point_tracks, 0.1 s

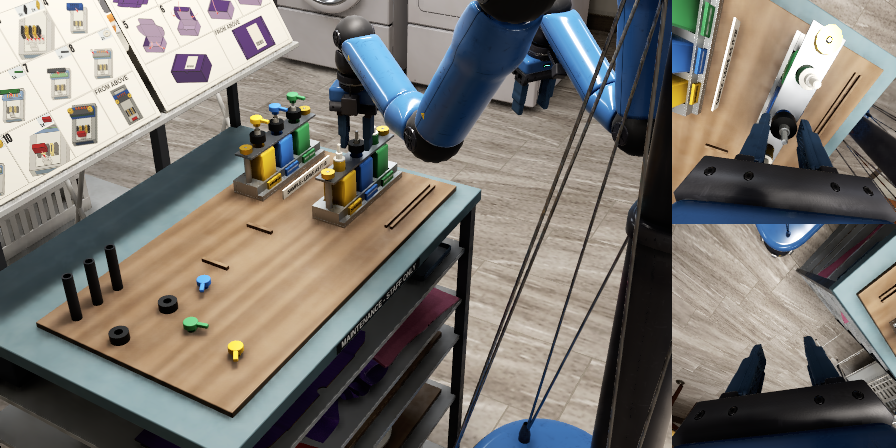R 410 -253 1819, -3 75 66, -92 24 -32, 53. L 42 -167 1747, 3 85 53, 96 13 -27, 38. Base. Camera 941, -3 -84 -54
0: (540.0, 52.8, 1.741)
1: (544.0, 99.7, 1.831)
2: (514.7, 106.5, 1.808)
10: (354.2, 85.4, 1.683)
11: (369.3, 142.0, 1.739)
12: (341.8, 139.0, 1.754)
base: (0.000, 0.000, 0.000)

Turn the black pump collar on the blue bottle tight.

10: (354.5, 85.3, 1.683)
11: (366.6, 139.7, 1.749)
12: (344.6, 141.3, 1.746)
